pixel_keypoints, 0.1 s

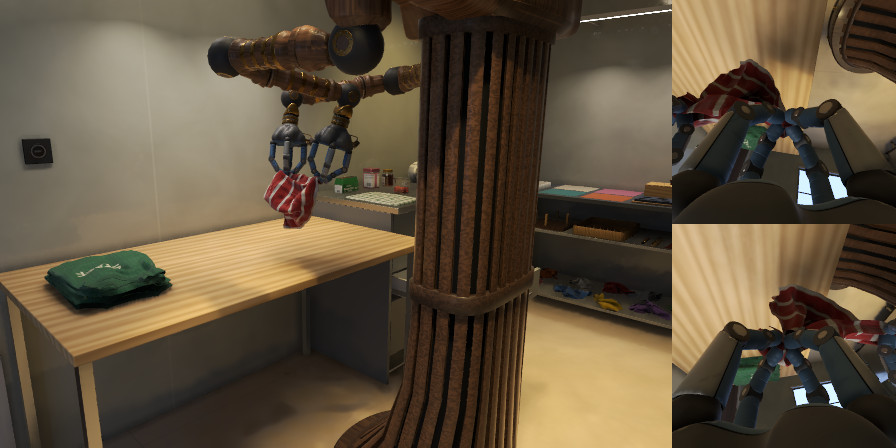R -179 -184 1729, -6 99 -9, 2 -9 -100, 13, tips 0 -18 175, 12 1 173, 1 15 173, -13 0 172. L -45 -156 1605, -30 94 14, 95 30 7, 6, tips 0 14 173, 12 1 172, 0 -12 173, -15 1 174. Base. Camera 1319, 0 -98 -22

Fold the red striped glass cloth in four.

R453366500451415494450412501t500522485i471499476m500468476r529500477 L499369500489421497484418497t500481486i469499477m500530476r533500475 B500500500
